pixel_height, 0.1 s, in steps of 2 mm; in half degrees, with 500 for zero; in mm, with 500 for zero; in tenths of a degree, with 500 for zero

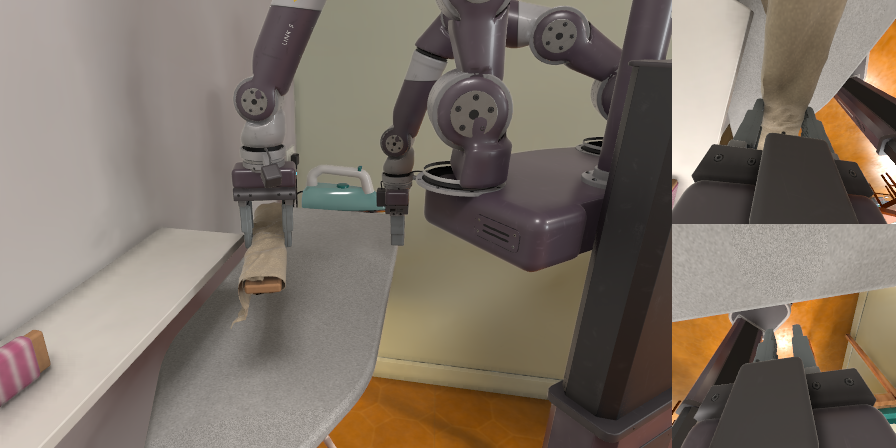R 143 438 1006, 5 100 0, 17 -1 99, 24. L -109 315 718, 1 100 1, 100 -1 7, 52. Base. Camera 1410, 0 37 93, 100 0 0

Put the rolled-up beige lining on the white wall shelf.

R397236486 L254248549499517500497 B500500500
